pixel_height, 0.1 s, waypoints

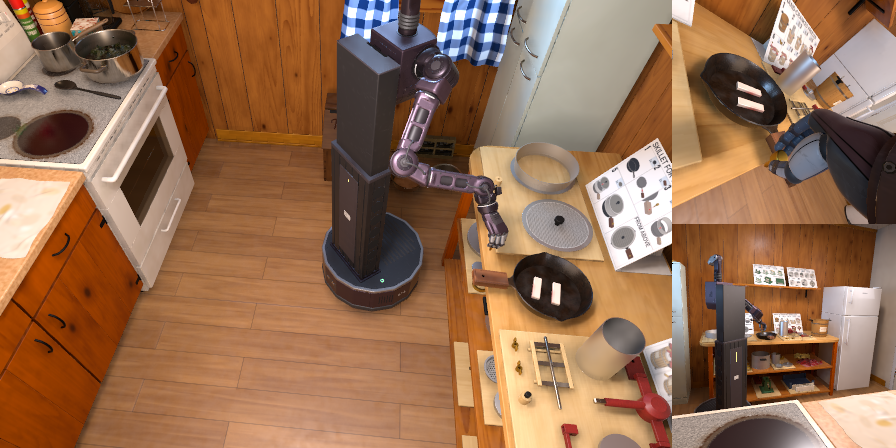R 531 1221 933, 1 99 -12, 50 -11 -86, 13, tips 13 26 104, 18 50 105, 3 52 106, -10 45 102, -23 47 92. Base. Camera 1352, 0 77 64, 100 0 0

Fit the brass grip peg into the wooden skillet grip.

R491259126504522505487t501513497i499493498m500493498r500500500l500500500 B500500500
